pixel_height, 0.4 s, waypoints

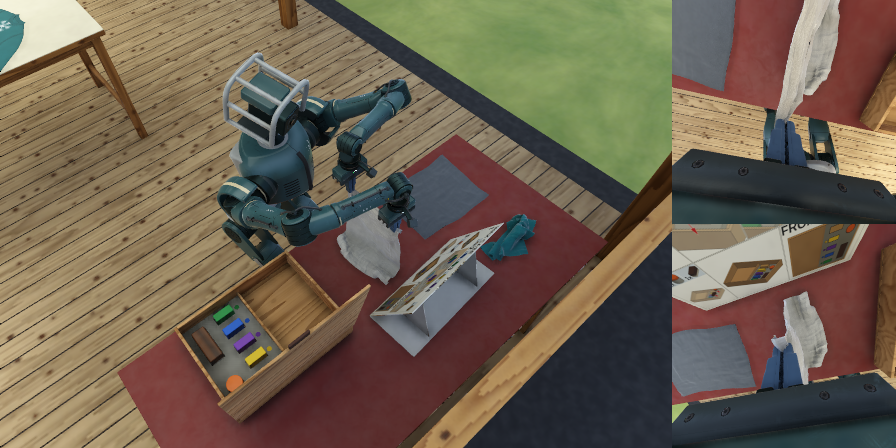R 144 1264 854, 1 100 1, -77 2 -63, 2. L 7 1261 1014, 1 100 0, -77 0 -64, 2. Base. Camera 1485, -3 82 57, 100 3 0

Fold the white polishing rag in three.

R387228238500500500498 L342187250500500500498 B500500500
